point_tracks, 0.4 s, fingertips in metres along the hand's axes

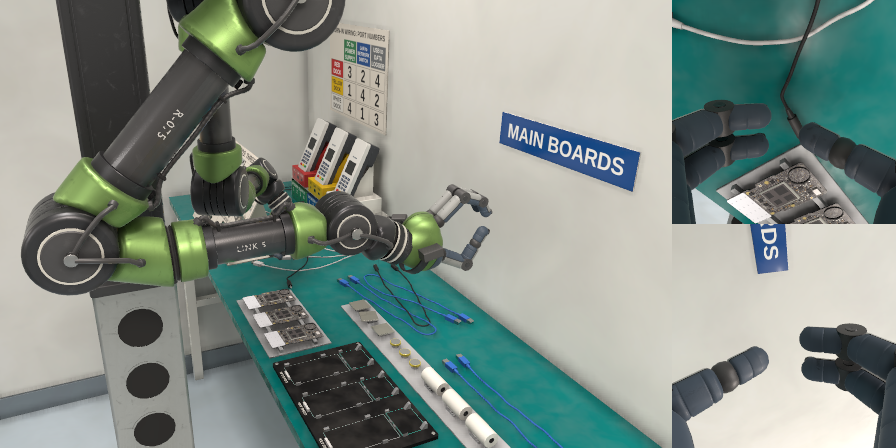R 229 -8 917, 92 -31 24, -18 -88 -43, 20, tips 0 -19 129, 12 18 131, -12 19 131. L -130 92 1615, 0 93 38, 96 11 -26, 18, tips 0 19 129, 12 -17 130, -12 -17 130. Base. Camera 1557, 0 -93 -38
0: (416.0, 242.7, 0.888)
1: (487.2, 229.5, 0.926)
2: (485.3, 205.9, 0.909)
3 thumb: (0.000, -0.019, 0.129)
4 index: (0.012, 0.018, 0.131)
5 middle: (-0.012, 0.019, 0.131)
10: (284.9, 215.7, 1.570)
11: (293.2, 258.4, 1.610)
12: (279.7, 256.6, 1.620)
13 thumb: (0.000, 0.019, 0.129)
14 index: (0.012, -0.017, 0.130)
15 middle: (-0.012, -0.017, 0.130)
base: (0.000, 0.000, 0.000)

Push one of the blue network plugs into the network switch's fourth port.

0: (416.0, 242.8, 0.888)
1: (487.2, 229.7, 0.926)
2: (485.3, 205.8, 0.908)
4 index: (0.012, 0.019, 0.131)
10: (293.2, 217.2, 1.548)
11: (299.8, 260.3, 1.590)
12: (289.7, 255.2, 1.614)
